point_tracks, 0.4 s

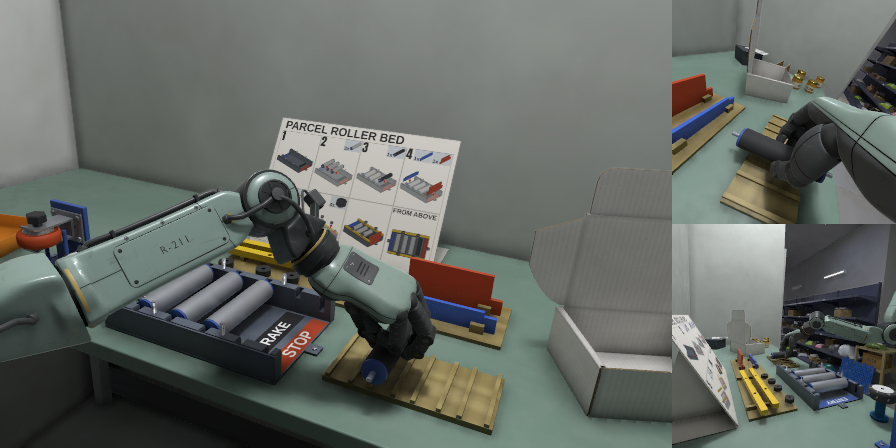R 76 159 737, 19 81 56, 91 7 -41, 29, tips 20 32 148, 30 80 150, 8 80 149, -13 48 74. Camera 1283, 6 -93 -35
0: (378.1, 272.7, 0.670)
1: (374.1, 336.4, 0.747)
2: (408.0, 341.9, 0.727)
3: (0.020, 0.032, 0.148)
4: (0.030, 0.080, 0.150)
5: (0.008, 0.080, 0.149)
6: (-0.013, 0.048, 0.074)

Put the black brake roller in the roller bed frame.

0: (327.3, 240.4, 0.688)
1: (327.9, 305.3, 0.763)
2: (350.1, 310.0, 0.750)
3: (0.023, 0.061, 0.139)
4: (0.029, 0.065, 0.146)
5: (0.008, 0.066, 0.144)
6: (-0.013, 0.050, 0.068)
